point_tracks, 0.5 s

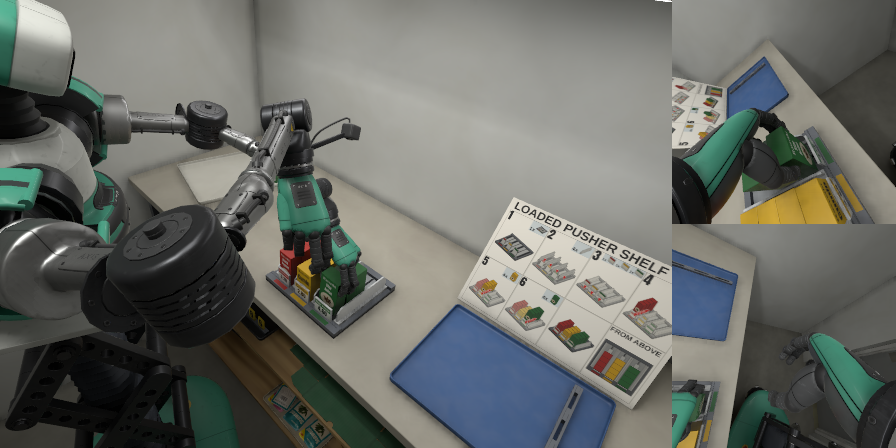R -41 44 668, -8 69 72, 33 70 -63, 51, tips 15 14 124, 24 80 126, 6 80 125, -10 40 66, -22 39 60. L -5 139 920, -11 82 57, -70 -47 54, 50, tips 17 -15 124, 24 -80 125, 7 -79 126, -10 -43 56, -22 -42 51. Base. Camera 772, 6 -80 -60
0: (313.8, 197.3, 0.582)
1: (305.5, 233.7, 0.691)
2: (317.5, 264.6, 0.646)
3: (0.015, 0.014, 0.124)
4: (0.024, 0.080, 0.126)
5: (0.006, 0.080, 0.125)
6: (-0.010, 0.040, 0.066)
7: (-0.022, 0.039, 0.060)
10: (338.9, 241.8, 0.852)
11: (322.8, 273.8, 0.939)
12: (343.4, 290.2, 0.902)
13: (0.017, -0.015, 0.124)
14: (0.024, -0.080, 0.125)
15: (0.007, -0.079, 0.126)
16: (-0.010, -0.043, 0.056)
17: (-0.022, -0.042, 0.051)
base: (0.000, 0.000, 0.000)

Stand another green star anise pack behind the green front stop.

0: (314.0, 197.2, 0.582)
1: (305.7, 233.7, 0.691)
2: (317.7, 264.5, 0.646)
3: (0.015, 0.013, 0.124)
7: (-0.021, 0.039, 0.059)
10: (338.7, 246.8, 0.860)
11: (322.6, 280.9, 0.939)
12: (338.8, 293.9, 0.909)
13: (0.019, -0.058, 0.110)
14: (0.022, -0.057, 0.120)
15: (0.006, -0.058, 0.119)
16: (-0.010, -0.042, 0.056)
